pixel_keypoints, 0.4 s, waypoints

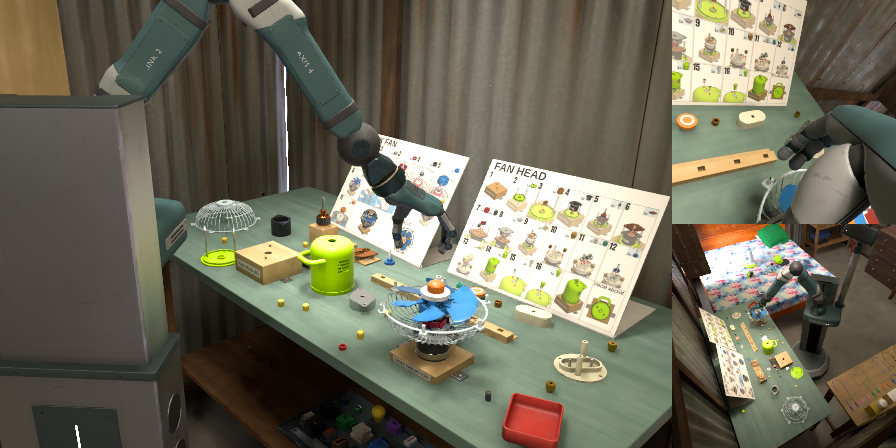R 161 36 1152, 4 85 52, 99 5 -15, 66, tips 15 7 124, 21 87 125, 4 88 125. Base. Camera 615, 0 -94 -33

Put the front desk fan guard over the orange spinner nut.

R556410618534489599572486620t500500500i501500500m500500500 B500500500
